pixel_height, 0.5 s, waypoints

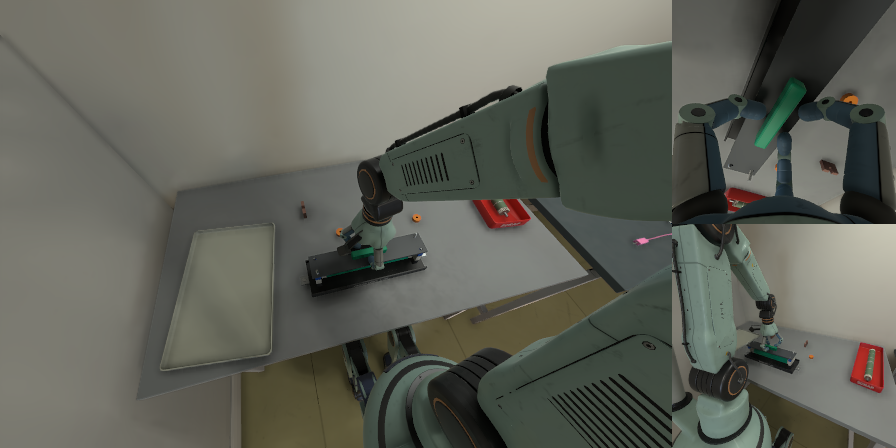R 80 507 263, -1 100 0, -23 0 97, 39, tips 0 -30 132, 22 13 132, -22 14 133. Base. Head -14 56. Camera 591, 0 83 56, 100 0 0

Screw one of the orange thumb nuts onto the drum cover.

R380232125500475500494t500505500i499499500m501499500 B500500500
